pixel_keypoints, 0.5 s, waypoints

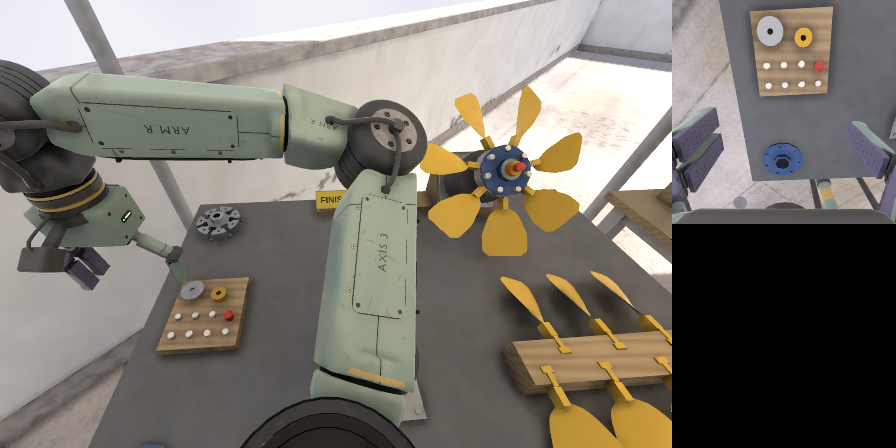R -293 79 407, 0 73 69, 100 -1 1, 116. Base. Camera 557, 0 -73 -69

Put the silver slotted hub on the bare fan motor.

R316439854332504818357523764 B500500500
